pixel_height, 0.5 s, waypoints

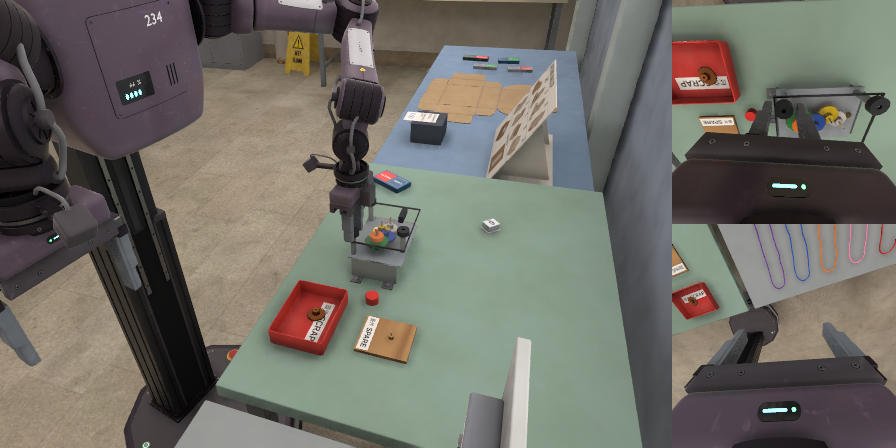R -281 351 358, 0 100 0, -53 0 -85, 110. L 8 599 827, 0 100 0, 45 0 89, 34. Base. Camera 711, -3 58 82, 100 5 0

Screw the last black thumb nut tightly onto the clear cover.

R082311360 L352229112500495500466 B500500500
